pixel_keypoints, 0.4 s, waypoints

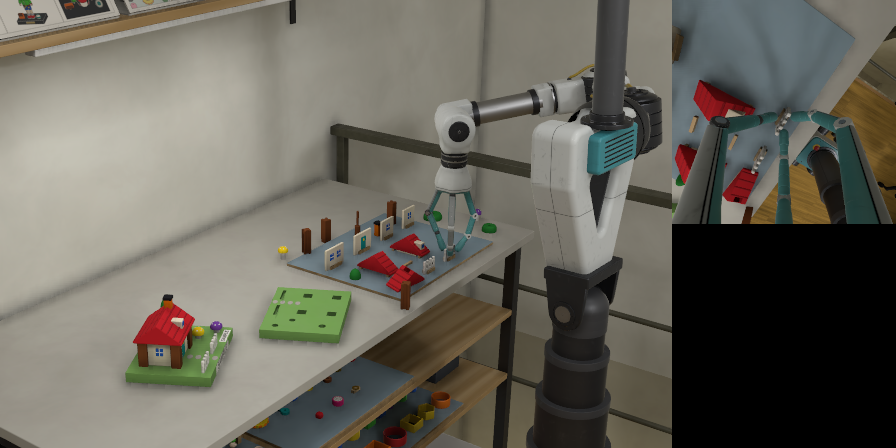R 265 56 2466, 0 93 37, 80 22 -56, 24, tips 0 -18 199, 16 9 200, -16 9 200. Base. Camera 1001, 0 -93 -37

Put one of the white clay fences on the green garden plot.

R615463500606533499619537501t500505500i495497500m505497500 B500500500
